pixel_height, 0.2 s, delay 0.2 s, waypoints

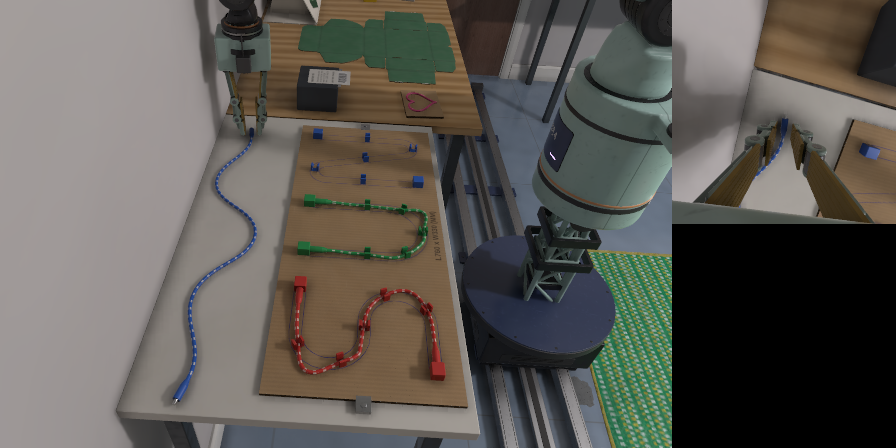R -184 726 1102, 0 100 0, 100 0 9, 28. Camera 757, 3 70 72, 100 -4 0

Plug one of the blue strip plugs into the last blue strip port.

R250128017500500501500
